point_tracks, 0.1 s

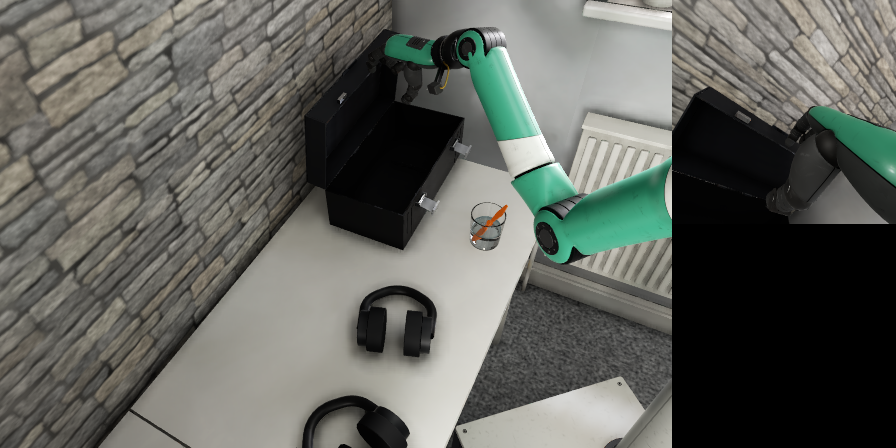R 122 -322 1224, -19 33 93, -72 -69 10, 57, tips 21 5 153, 22 111 154, 9 54 92. Camera 1035, -9 -67 -74
0: (405.0, 47.4, 1.113)
1: (401.1, 92.1, 1.220)
2: (376.5, 69.6, 1.228)
3: (0.021, 0.005, 0.153)
4: (0.022, 0.111, 0.154)
5: (0.009, 0.054, 0.092)

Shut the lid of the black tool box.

0: (390.4, 37.4, 1.135)
1: (381.1, 83.1, 1.240)
2: (357.2, 59.5, 1.242)
